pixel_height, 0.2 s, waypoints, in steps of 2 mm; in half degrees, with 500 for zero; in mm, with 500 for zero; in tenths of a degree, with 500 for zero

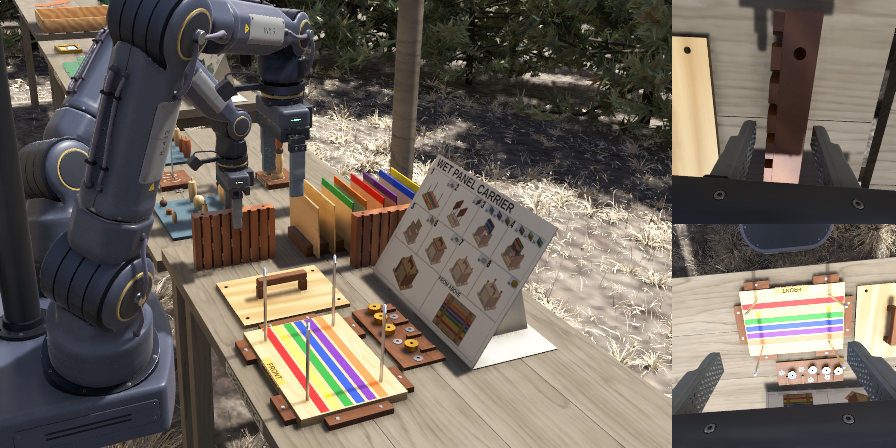R -74 453 1193, 0 100 0, -42 0 91, 110. L -213 737 1667, 0 100 0, -38 0 92, 48. Base. Camera 1629, 1 41 91, 100 -2 0

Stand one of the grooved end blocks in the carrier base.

R281175588500500500500 L233221442500500499501
